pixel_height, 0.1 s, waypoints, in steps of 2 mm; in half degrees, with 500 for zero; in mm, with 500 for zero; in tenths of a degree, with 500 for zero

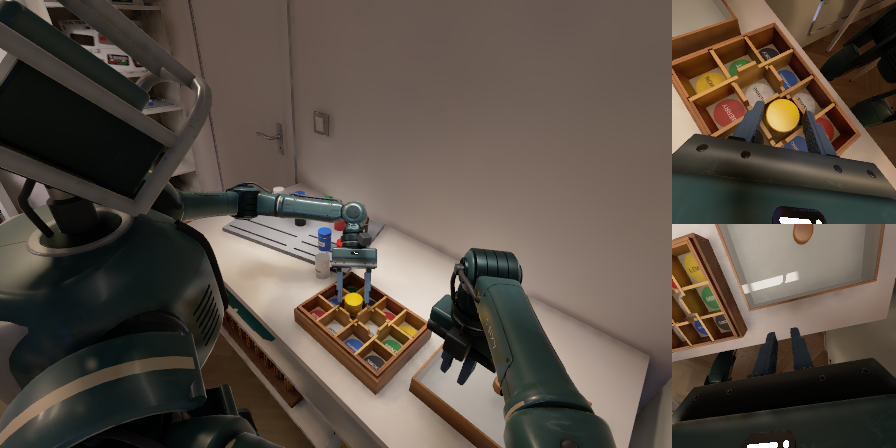R 207 488 332, 0 100 0, 70 0 -72, 20. L 54 575 581, -1 72 -70, -100 -1 1, 53. Base. Camera 1500, 1 53 85, 100 -2 0

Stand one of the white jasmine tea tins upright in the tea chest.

R454369506500501500500 L353292470499501499500 B499500500
